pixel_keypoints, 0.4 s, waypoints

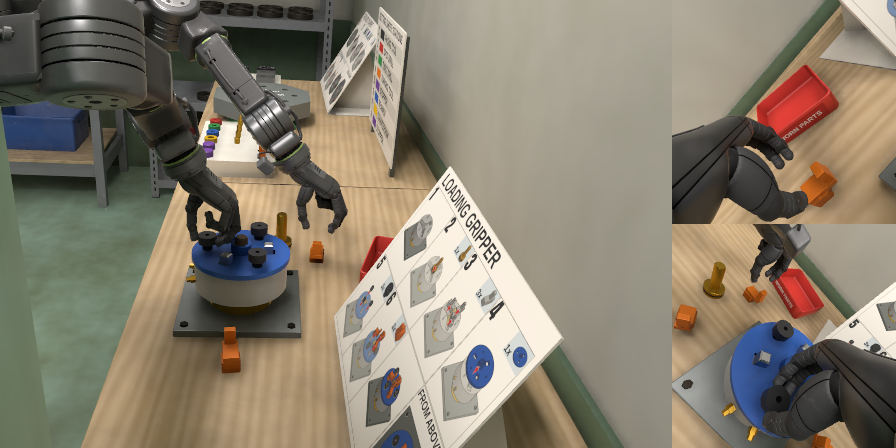R -196 18 1015, -25 89 39, 95 14 27, 24, tips 12 20 105, 20 58 106, 5 57 105, -8 33 55, -18 33 50. L -30 1 1192, -7 89 45, -99 -9 4, 32, tips 13 -17 104, 20 -62 105, 5 -61 105, -8 -34 56, -18 -32 50. Base. Camera 1447, 7 -90 -43

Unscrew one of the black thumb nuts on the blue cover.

R383403512365517496378514505t502516495i499493498m500494497r500500497l501500498 L486407500469497500495502500t500500500m500500500r500500500l500500500 B500500500
